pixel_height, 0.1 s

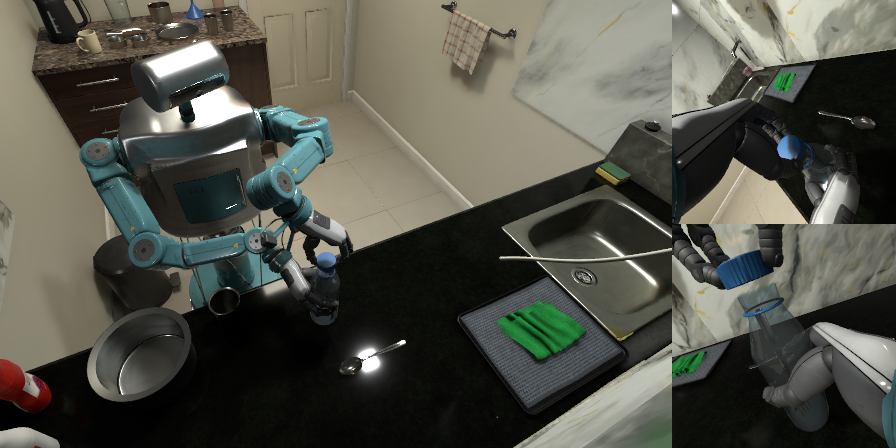R 14 773 475, 86 50 4, 5 0 -100, 50, tips 15 14 124, 21 76 125, 4 82 125. L 0 634 475, 0 100 0, -100 0 -2, 35, tips 15 -19 124, 24 -69 125, 6 -69 125. Camera 877, 2 74 68, 100 -3 0

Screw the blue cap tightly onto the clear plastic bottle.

R331293103500500500485t502525495i500483497m500489498 L326260240500500500485t502472492i498515496m500515495
